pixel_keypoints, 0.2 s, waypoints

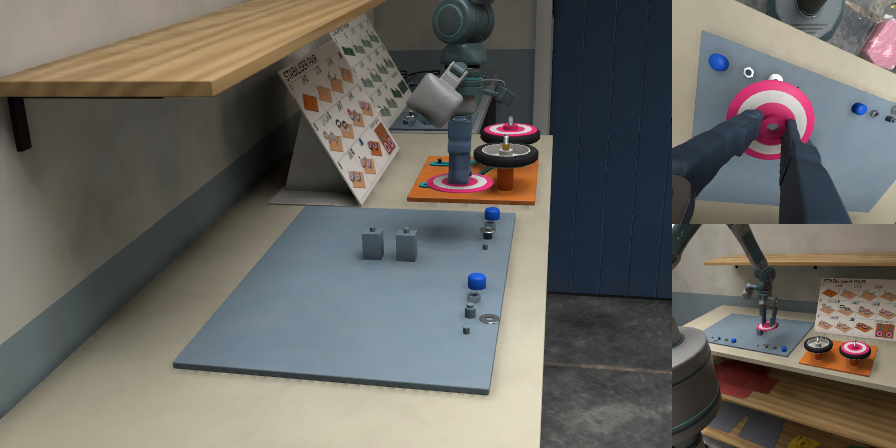R 201 -78 1394, 0 98 22, -22 21 -95, 28. Base. Camera 536, -5 -94 -34

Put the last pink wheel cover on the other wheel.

R634299534632404524632407543 B500500500
